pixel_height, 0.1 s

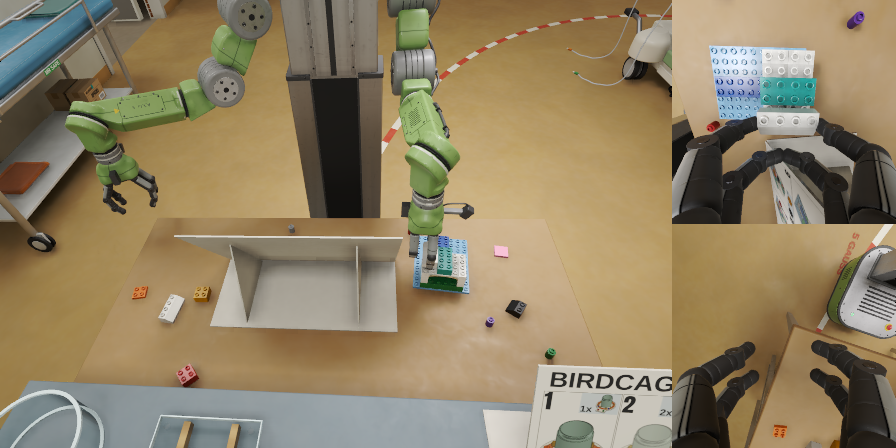R -587 712 784, 0 100 0, 96 0 28, 62, tips 19 -39 146, 18 39 147, -18 39 147, -18 -38 147. L 142 699 566, 2 100 -1, -18 -1 -98, 57, tips 18 40 146, 18 -33 146, -18 -6 140, -18 5 140. Base. Camera 802, -5 73 68, 100 7 0

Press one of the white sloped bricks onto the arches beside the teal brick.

R136201090500500500501i500500500m500500500r500500500 L421250095500500500485t500471493i500539486m500512494r500488493 B500500500
